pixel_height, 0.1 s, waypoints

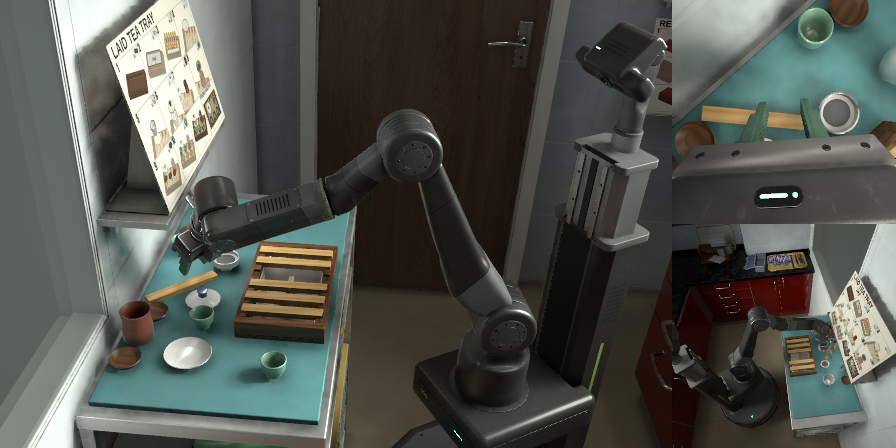R -270 872 1256, -31 88 37, 67 -8 74, 40. Base. Camera 927, 1 52 85, 100 -2 0

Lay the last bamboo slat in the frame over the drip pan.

R197260062500467487500
